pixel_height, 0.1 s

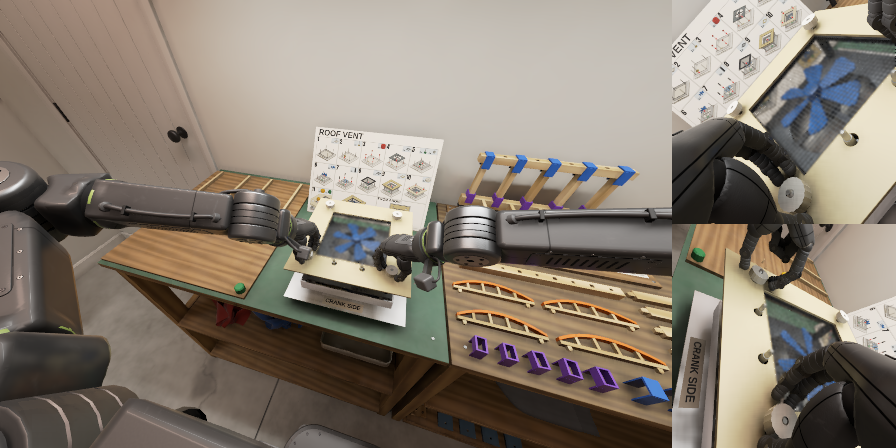R 115 399 284, 0 100 0, -64 0 77, 28, tips 12 19 103, 20 60 105, 5 60 105, -8 34 54, -18 33 49. L -66 395 332, 0 100 0, -44 0 -90, 32, tips 13 -17 105, 20 -62 105, 5 -61 105, -8 -34 56, -18 -33 50. Base. Camera 543, 0 68 74, 100 0 0

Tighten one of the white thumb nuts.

R389274131500500500501t501499501i500500501m500500500r500500499l500500499 L307252148499501500489t500494500i500505500m500505500r500500500l500500500 B500500500
